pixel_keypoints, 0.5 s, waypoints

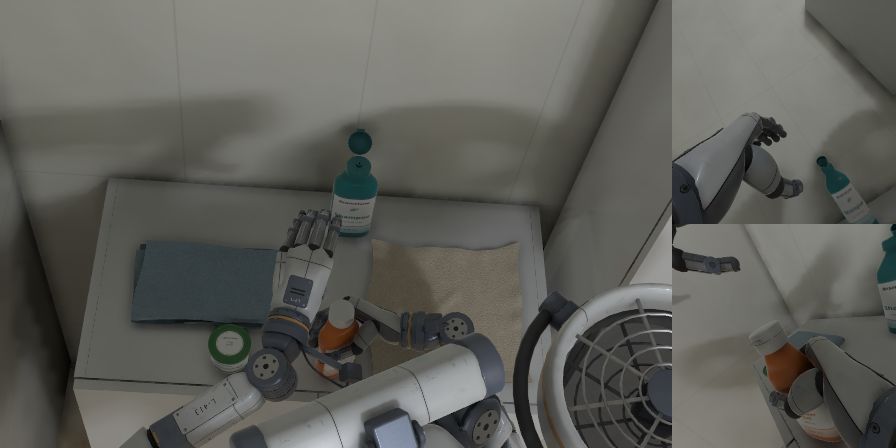R -30 191 1706, -84 53 -4, -52 -81 27, 15, tips 16 21 124, 20 52 125, 4 51 124, -12 53 121, -29 52 110. L -13 33 1556, 19 -42 89, -19 87 46, 70, tips 15 -4 124, 21 -89 126, 4 -90 125, -12 -90 122, -28 -91 108. Camera 1625, 8 -54 -83

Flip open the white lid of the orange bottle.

R541591490476648495472631494t500517496i500490496m500499499r500500500l502496499 L479610503487588503498512504t500500500i500500500m500501500r500500500l500500500
